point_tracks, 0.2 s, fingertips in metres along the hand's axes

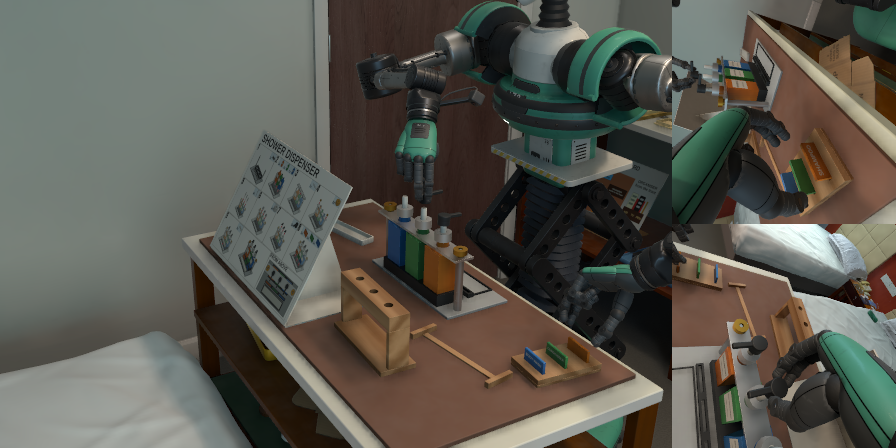R 171 -61 1624, 1 92 39, -21 38 -90, 17, tips 15 30 124, 24 62 125, 7 60 125, -10 42 56, -22 41 51. L 416 174 1414, -51 85 14, 38 36 -85, 63, tips 15 -8 124, 24 -86 125, 7 -86 125, -10 -40 66, -21 -39 59. Base. Camera 1627, -1 -92 -40
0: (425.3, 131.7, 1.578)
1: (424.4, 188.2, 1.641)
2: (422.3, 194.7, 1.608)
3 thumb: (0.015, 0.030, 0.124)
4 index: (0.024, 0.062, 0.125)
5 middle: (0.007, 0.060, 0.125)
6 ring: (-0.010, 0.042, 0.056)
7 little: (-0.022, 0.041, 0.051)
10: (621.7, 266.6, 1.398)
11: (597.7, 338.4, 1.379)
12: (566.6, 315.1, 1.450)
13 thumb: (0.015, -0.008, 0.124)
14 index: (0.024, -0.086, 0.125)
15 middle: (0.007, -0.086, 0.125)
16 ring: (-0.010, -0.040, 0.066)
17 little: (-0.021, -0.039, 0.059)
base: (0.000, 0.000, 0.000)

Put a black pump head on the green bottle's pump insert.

0: (424.2, 137.3, 1.583)
1: (423.3, 194.8, 1.639)
2: (422.2, 198.7, 1.619)
3 thumb: (0.015, 0.047, 0.119)
4 index: (0.022, 0.054, 0.122)
5 middle: (0.006, 0.050, 0.121)
7 little: (-0.021, 0.041, 0.051)
10: (621.4, 266.4, 1.398)
11: (597.6, 338.2, 1.379)
12: (566.4, 314.9, 1.450)
13 thumb: (0.015, -0.007, 0.124)
16 ring: (-0.010, -0.040, 0.065)
